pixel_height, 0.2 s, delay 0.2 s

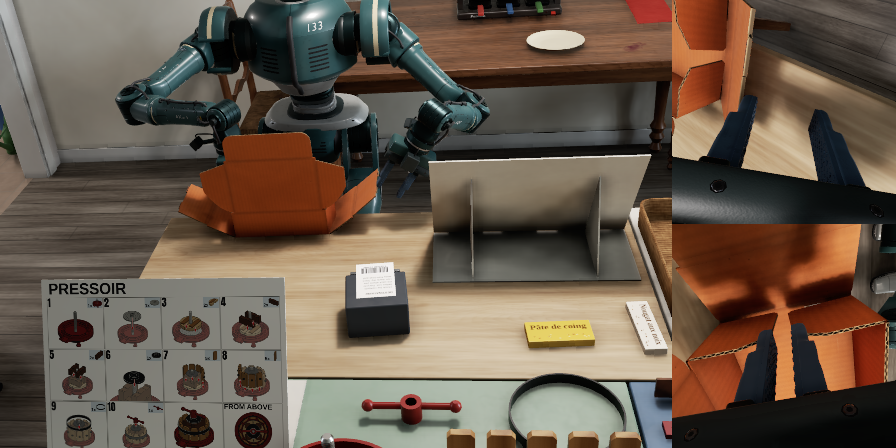R -327 945 1705, -1 100 0, 8 0 100, 14. L 39 940 1671, -53 85 4, 85 53 -7, 44. Base. Camera 1021, -5 52 85, 100 9 0

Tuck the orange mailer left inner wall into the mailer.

R238197066500501500497 L389187080500500500501 B500500500
